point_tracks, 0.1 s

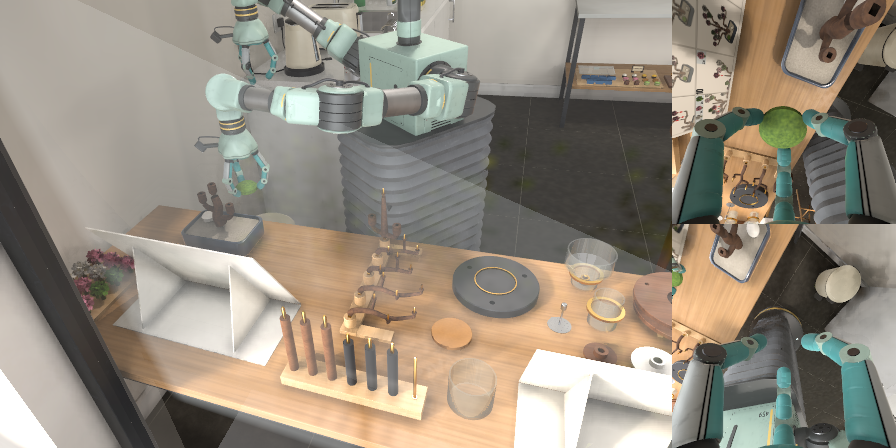R -219 -413 1359, 8 82 56, 27 -56 78, 46, tips 0 -31 147, 27 16 146, -27 15 147. L -227 -99 1234, 9 82 57, -50 -46 74, 51, tips 0 32 146, 30 -17 146, -29 -17 146. Base. Camera 1577, -8 -82 -57
0: (248.4, 29.5, 1.291)
1: (251.3, 78.5, 1.333)
2: (260.7, 70.8, 1.385)
3: (0.000, -0.031, 0.147)
4: (0.027, 0.016, 0.146)
5: (-0.027, 0.015, 0.147)
10: (235.4, 140.4, 1.166)
11: (240.0, 178.3, 1.261)
12: (250.3, 189.5, 1.208)
13: (0.000, 0.032, 0.146)
14: (0.030, -0.017, 0.146)
15: (-0.029, -0.017, 0.146)
base: (0.000, 0.000, 0.000)

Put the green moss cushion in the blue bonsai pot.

0: (248.4, 29.5, 1.292)
1: (251.2, 78.5, 1.334)
2: (260.7, 70.8, 1.385)
4: (0.027, 0.015, 0.146)
10: (230.9, 129.5, 1.208)
11: (233.5, 169.1, 1.293)
12: (247.0, 175.0, 1.260)
13: (0.000, 0.027, 0.145)
14: (0.022, -0.013, 0.144)
15: (-0.022, -0.013, 0.144)
base: (0.000, 0.000, -0.001)
